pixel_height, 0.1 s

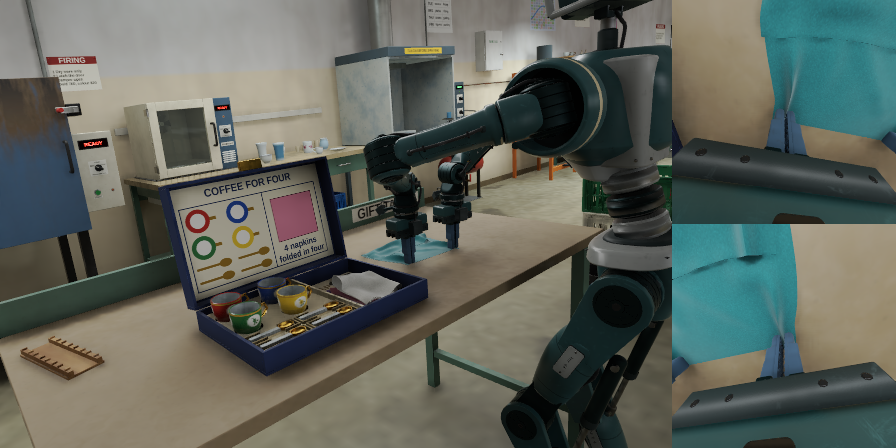R 303 433 1376, -2 100 -1, 85 2 53, 4. L 162 434 1283, 2 100 1, 83 -2 55, 2. Base. Camera 449, -2 24 97, 100 10 0

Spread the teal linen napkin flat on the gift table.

R453241021501501498502 L406256020498499502498 B500500500
